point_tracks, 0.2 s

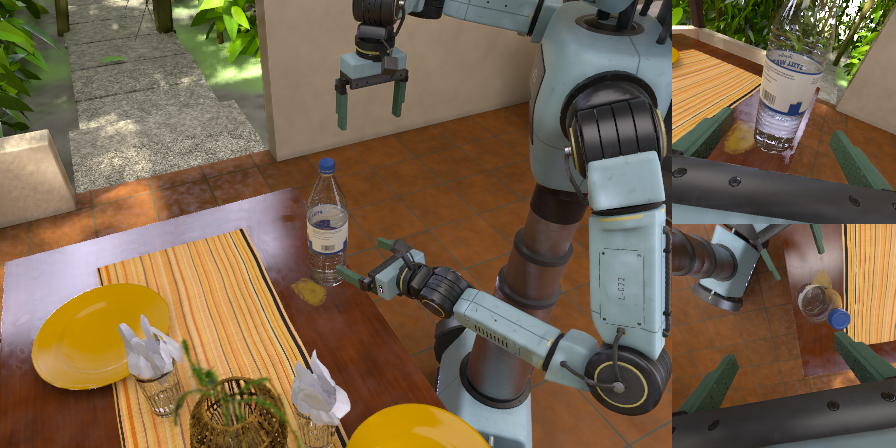R 65 -207 956, -1 77 64, -89 28 -36, 110. L 56 68 1036, -66 -26 71, 73 -45 51, 110. Camera 853, 0 -77 -64
0: (373.0, 53.4, 0.879)
1: (397.6, 108.3, 0.980)
2: (339.1, 122.2, 0.933)
10: (405.6, 275.5, 0.951)
11: (383.2, 241.3, 1.069)
12: (339.1, 271.5, 1.002)

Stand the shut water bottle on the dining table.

done
